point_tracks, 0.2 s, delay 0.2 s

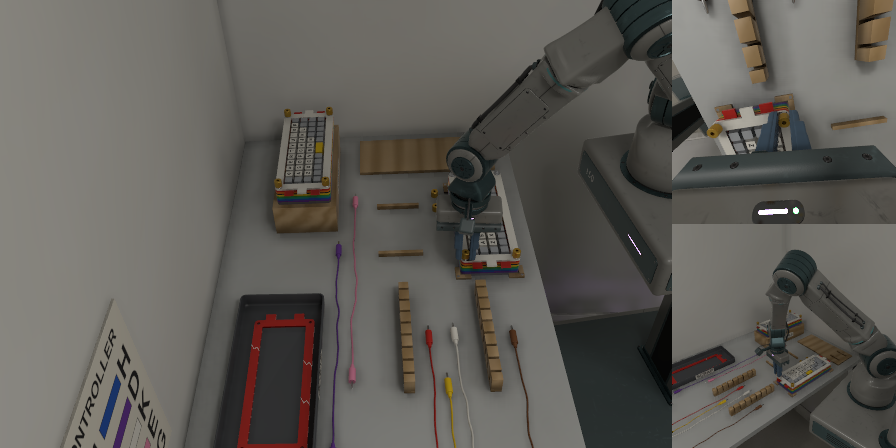R 240 52 1276, 7 73 68, -99 -3 13, 14. Base. Camera 980, -7 -73 -68
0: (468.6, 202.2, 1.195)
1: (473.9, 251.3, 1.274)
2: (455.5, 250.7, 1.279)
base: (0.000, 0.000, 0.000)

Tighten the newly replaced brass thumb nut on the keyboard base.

0: (468.1, 201.6, 1.195)
1: (467.1, 253.2, 1.271)
2: (460.0, 247.0, 1.283)
base: (0.000, 0.000, -0.001)
